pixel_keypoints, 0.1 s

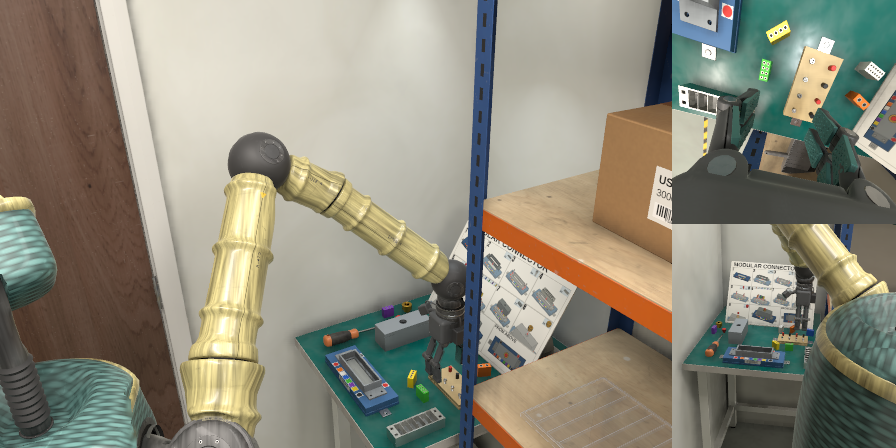R 259 327 1385, 6 90 43, 90 -23 36, 70. Camera 1009, -6 -90 -43

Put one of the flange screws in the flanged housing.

R625662498607736498640717498
